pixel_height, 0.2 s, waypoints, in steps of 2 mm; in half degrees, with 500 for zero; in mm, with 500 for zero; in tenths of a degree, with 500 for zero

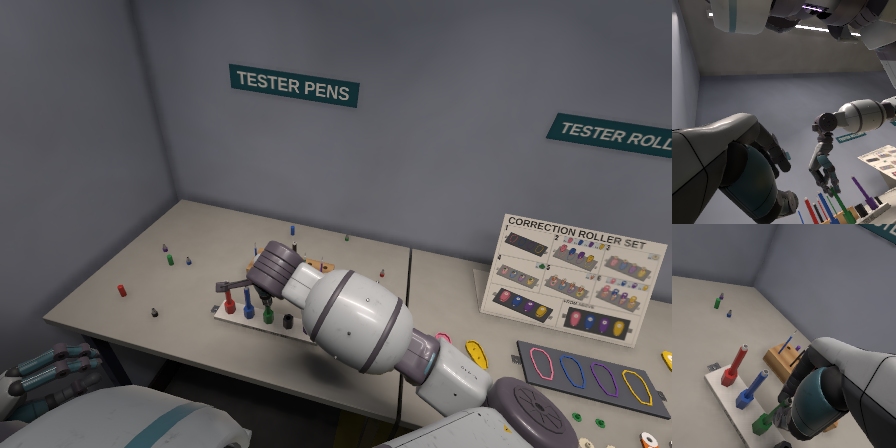R -118 642 540, -2 100 5, -19 -6 98, 0, tips 21 44 153, 24 71 155, 9 55 79. L -418 632 323, 74 26 62, -20 96 -17, 30, tips 22 -33 154, 30 -83 155, 6 -84 154. Base. Camera 1598, 5 60 80, 100 -8 0

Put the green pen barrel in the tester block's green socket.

R266294478t501500500i500501500m500500500 L088370483500500500501t500500500i500500500m500500500 B500499500
